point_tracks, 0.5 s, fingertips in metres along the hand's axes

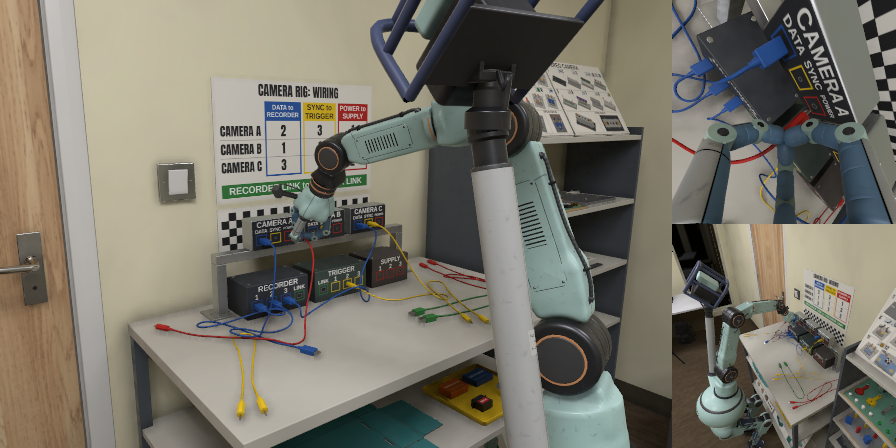R -86 32 1206, -35 72 60, 44 -44 78, 2, tips 0 -7 134, 7 4 130, -8 7 134. Base. Camera 1296, 0 -98 -20
0: (315.6, 199.1, 1.134)
1: (296.8, 238.8, 1.198)
2: (301.3, 234.5, 1.215)
3 thumb: (0.000, -0.007, 0.134)
4 index: (0.007, 0.004, 0.130)
5 middle: (-0.008, 0.007, 0.134)
base: (0.000, 0.000, 0.000)

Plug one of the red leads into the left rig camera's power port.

0: (313.4, 199.3, 1.142)
1: (295.6, 238.8, 1.206)
2: (299.7, 234.9, 1.222)
3 thumb: (0.000, -0.002, 0.130)
4 index: (0.007, 0.003, 0.130)
5 middle: (-0.003, 0.002, 0.129)
